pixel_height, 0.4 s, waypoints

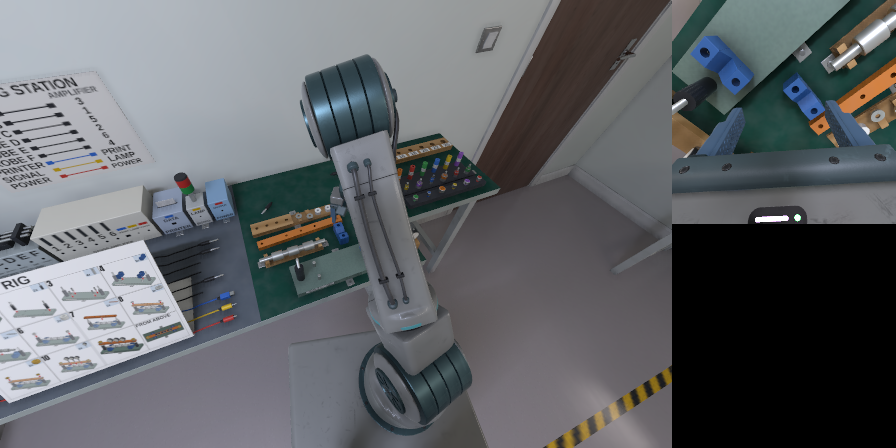R 43 654 529, 0 100 0, -97 0 25, 88. Base. Head -9 52. Camera 770, 0 78 62, 100 0 0

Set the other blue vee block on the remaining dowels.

R342219098500585500500 B500500500 E501500
